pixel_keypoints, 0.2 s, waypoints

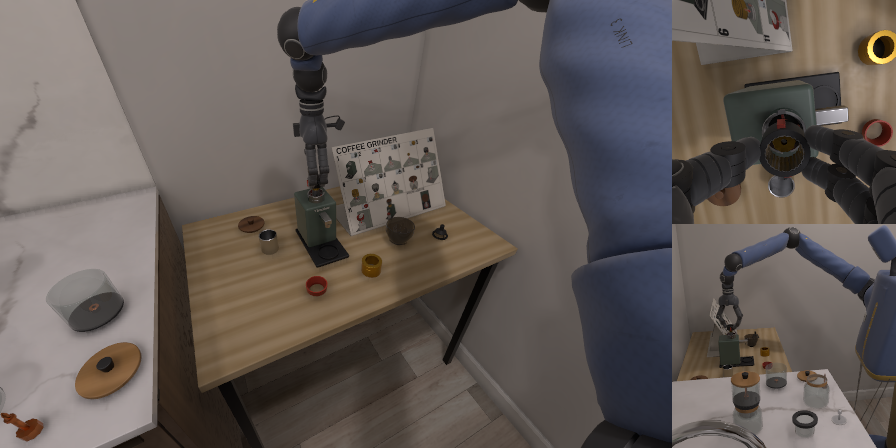R -60 -137 828, 0 80 61, 25 59 -77, 35, tips 0 -30 176, 15 27 178, -15 27 178. Base. Head -17 37. Camera 634, 0 -80 -61

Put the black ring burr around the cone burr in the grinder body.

R476374514477429506480439520t500511497i500492498m500490497 B500500500 E501500
